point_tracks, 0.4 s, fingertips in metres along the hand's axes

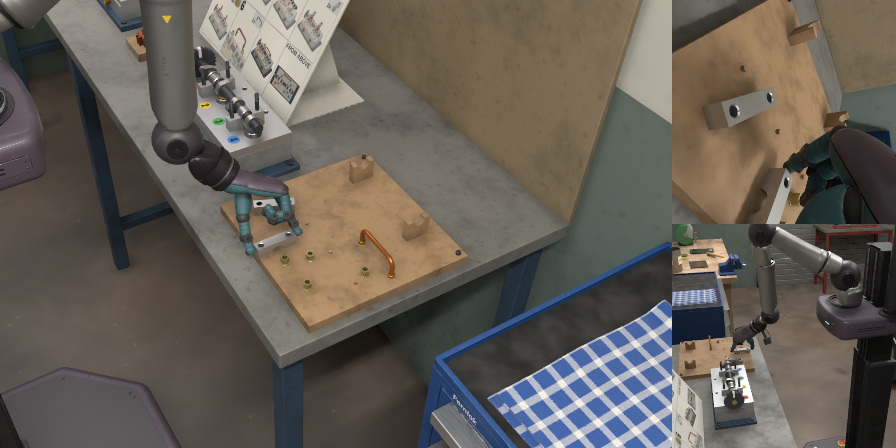R -104 21 1351, 24 93 29, 85 -35 41, 52, tips 15 1 126, 15 92 127, 6 44 73, -10 40 65, -21 39 59. Base. Camera 971, 3 -73 -69
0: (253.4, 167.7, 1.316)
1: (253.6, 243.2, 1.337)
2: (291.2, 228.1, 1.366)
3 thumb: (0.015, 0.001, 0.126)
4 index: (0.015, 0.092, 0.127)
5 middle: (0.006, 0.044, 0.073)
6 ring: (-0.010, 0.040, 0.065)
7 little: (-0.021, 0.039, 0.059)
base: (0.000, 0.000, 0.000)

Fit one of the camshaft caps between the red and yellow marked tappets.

0: (253.6, 170.2, 1.319)
1: (259.1, 243.4, 1.343)
2: (286.2, 232.5, 1.364)
3 thumb: (0.015, 0.018, 0.125)
4 index: (0.015, 0.079, 0.127)
5 middle: (0.006, 0.044, 0.071)
6 ring: (-0.010, 0.040, 0.063)
7 little: (-0.020, 0.039, 0.057)
